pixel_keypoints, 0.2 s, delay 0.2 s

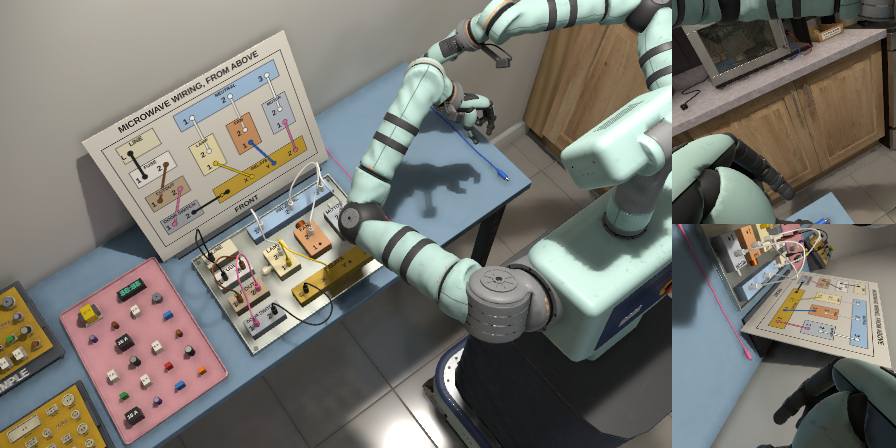R 209 -352 1377, -12 -5 99, -93 37 -9, 12, tips 12 22 104, 13 56 105, 5 37 62. L 302 -184 1307, 30 73 62, -81 54 -23, 12, tips 13 -22 105, 12 -56 106, 6 -37 62. Base. Camera 1289, -6 -47 -88

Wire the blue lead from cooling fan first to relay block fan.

R610241500601254500586262500t500500500i500501500m500500500 L634292500638370501648362499t500501500i500500500m500500500 B502442499
